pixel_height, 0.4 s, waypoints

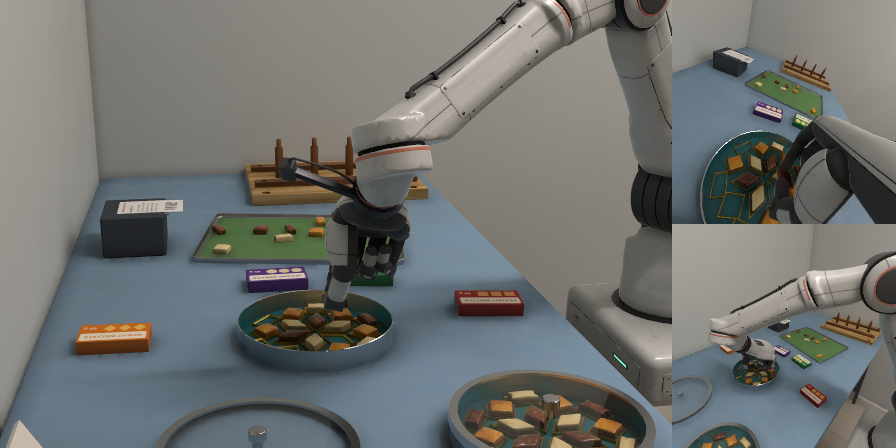R -5 469 1147, -22 98 2, 6 0 100, 6, tips 24 46 155, 26 83 157, 9 63 92, -15 60 81, -31 59 74. Base. Camera 526, 0 30 96, 100 0 0

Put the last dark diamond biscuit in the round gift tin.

R334326025499499499494t502504499i501495498m500500499r500500500l501500500 B500500500
